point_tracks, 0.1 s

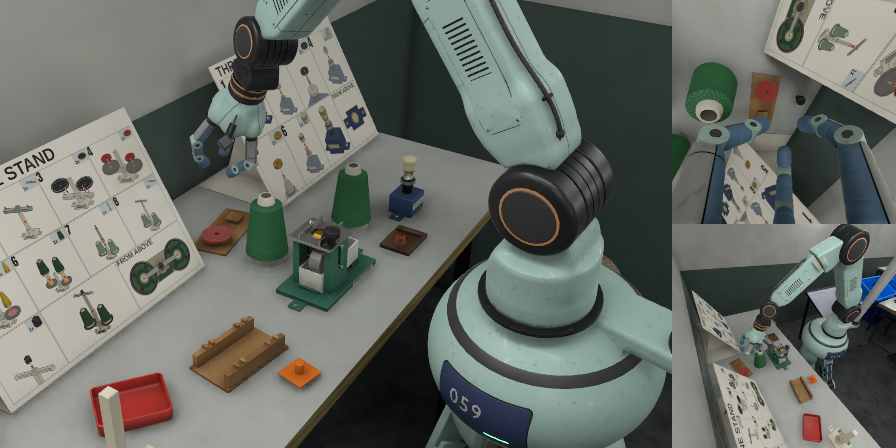R -194 -108 1369, -36 64 68, -72 -65 24, 37, tips 0 -27 146, 23 13 147, -23 14 147. Base. Camera 808, 3 -85 -52
0: (239.6, 106.0, 1.287)
1: (231.3, 169.6, 1.362)
2: (208.1, 148.0, 1.376)
3: (0.000, -0.027, 0.146)
4: (0.023, 0.013, 0.147)
5: (-0.023, 0.014, 0.147)
base: (0.000, 0.000, 0.000)

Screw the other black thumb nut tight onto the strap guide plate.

0: (226.8, 108.4, 1.304)
1: (222.7, 167.6, 1.388)
2: (192.4, 152.6, 1.384)
